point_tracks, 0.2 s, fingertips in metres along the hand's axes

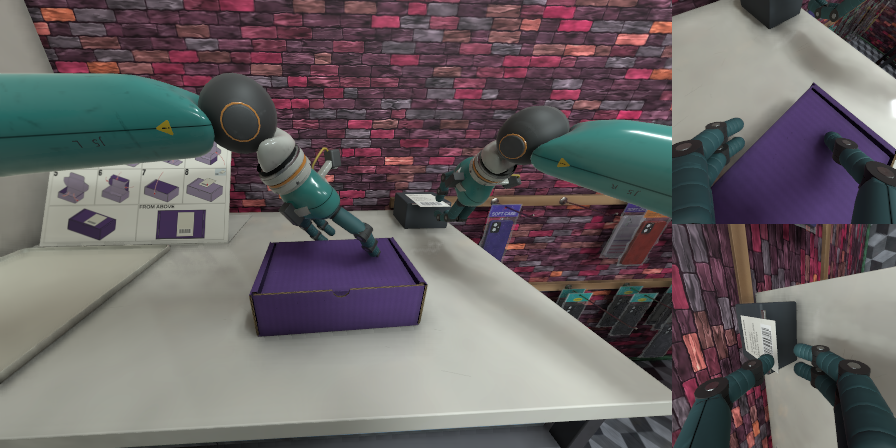R 246 -44 518, -4 30 95, 4 95 -30, 21, tips 0 -19 146, 12 19 147, -12 18 147. L 18 29 377, 49 59 65, 70 18 -69, 88, tips 0 53 145, 12 -52 147, -12 -52 147. Base. Camera 251, 0 -92 -39
0: (474.1, 178.2, 0.404)
1: (439.7, 195.7, 0.524)
2: (442.9, 212.0, 0.512)
3 thumb: (0.000, -0.019, 0.146)
4 index: (0.012, 0.019, 0.147)
5 middle: (-0.012, 0.018, 0.147)
10: (304.4, 191.8, 0.299)
11: (371.5, 248.3, 0.340)
12: (324.1, 233.3, 0.414)
13 thumb: (0.000, 0.053, 0.145)
14 index: (0.012, -0.052, 0.147)
15 middle: (-0.012, -0.052, 0.147)
base: (0.000, 0.000, 0.000)

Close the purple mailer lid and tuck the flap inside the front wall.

0: (472.1, 178.0, 0.410)
1: (438.5, 195.5, 0.530)
2: (441.6, 211.5, 0.518)
5 middle: (-0.012, 0.019, 0.147)
10: (305.0, 194.5, 0.301)
11: (370.1, 250.7, 0.343)
12: (323.8, 235.0, 0.415)
13 thumb: (0.000, 0.050, 0.146)
